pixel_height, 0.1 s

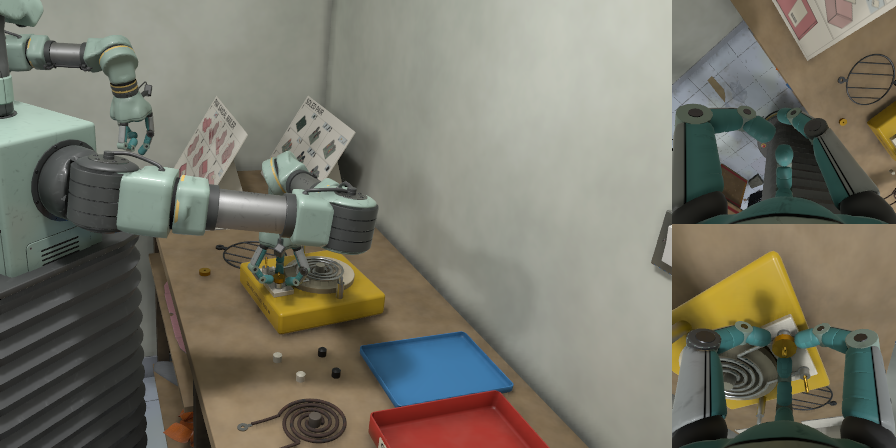R -66 674 1226, 0 100 0, -88 0 47, 29, tips 0 -24 132, 18 11 131, -18 11 132. L -435 517 1553, 13 97 22, 95 -18 23, 10, tips 0 -1 147, 16 -9 108, -17 -9 108. Base. Camera 756, 3 40 92, 100 -8 0

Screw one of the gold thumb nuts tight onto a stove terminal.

R278280081500430500501t500500500i500500500m500500500 L140148239t500500500i500500500m500500500
